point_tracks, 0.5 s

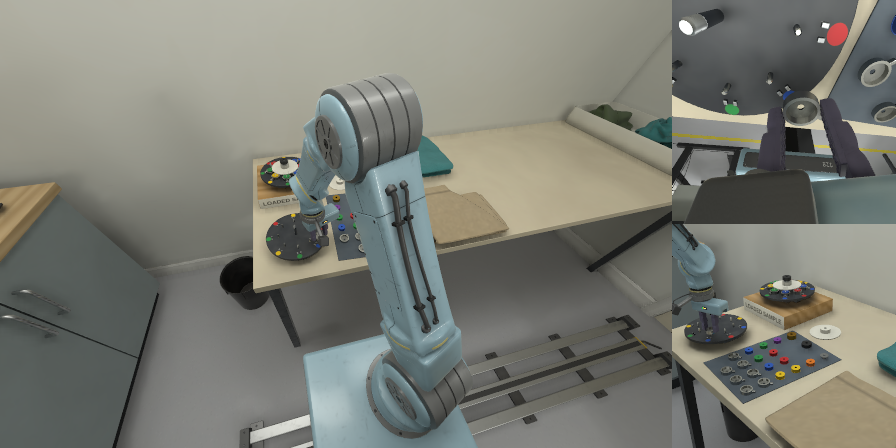R -65 37 721, 0 67 74, 83 -42 37, 30. Camera 639, 0 -67 -74
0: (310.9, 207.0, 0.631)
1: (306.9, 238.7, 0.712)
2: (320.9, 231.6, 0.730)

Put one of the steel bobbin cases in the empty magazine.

0: (300.9, 205.1, 0.641)
1: (301.7, 233.3, 0.730)
2: (308.2, 232.6, 0.732)
